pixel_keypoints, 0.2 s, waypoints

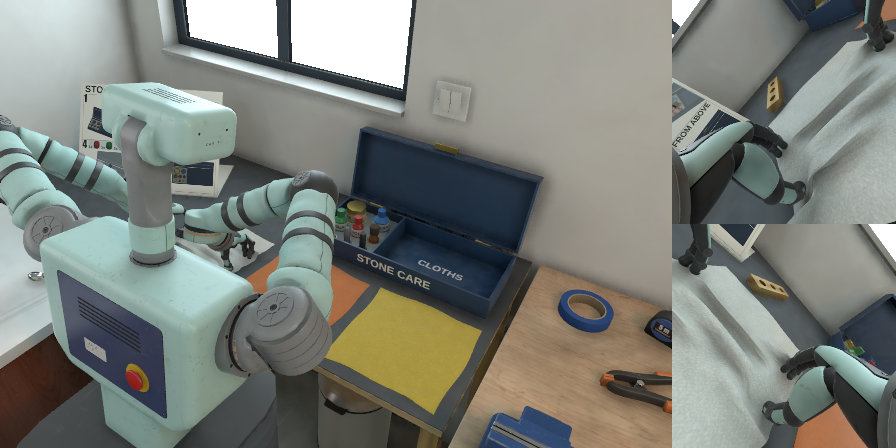R -243 93 1311, -1 80 60, 53 -50 69, 46, tips 13 18 104, 18 77 105, 3 76 105. L -410 25 1398, -1 80 60, -53 50 -68, 47, tips 12 -15 104, 18 -76 105, 4 -72 105. Base. Camera 849, 3 -82 -57

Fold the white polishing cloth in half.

R394499500388573494411543506t499473499i500496500m500497500 L334458501328529494354502506t501522499i500501500m500493501 B500500500
